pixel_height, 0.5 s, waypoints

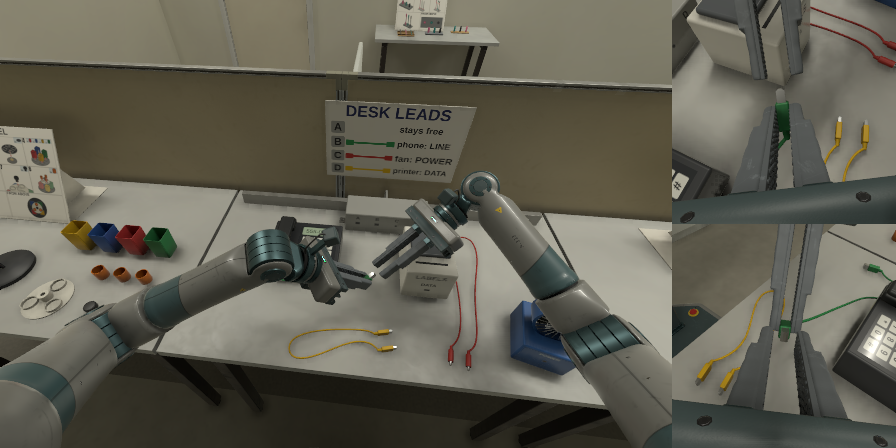R 104 547 392, -75 58 -33, -40 0 91, 22. L 60 571 373, 65 71 28, 40 -1 -92, 12. Base. Camera 720, 0 72 69, 100 0 0

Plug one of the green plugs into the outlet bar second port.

R373272160500500500500 L362279149500500500488 B500500500
